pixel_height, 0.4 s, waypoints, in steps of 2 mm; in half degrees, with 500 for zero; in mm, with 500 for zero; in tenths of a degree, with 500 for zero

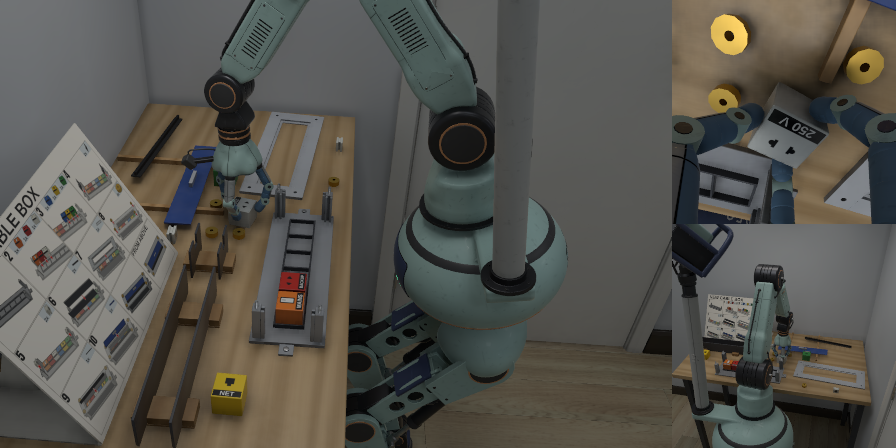R -144 786 1103, 6 100 -6, 26 4 96, 43, tips 0 -26 146, 28 14 147, -28 15 147. Base. Camera 1620, 3 59 80, 100 -6 0

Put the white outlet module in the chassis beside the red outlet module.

R241206417500500500482t500519490i468484483m532484482 B500500500
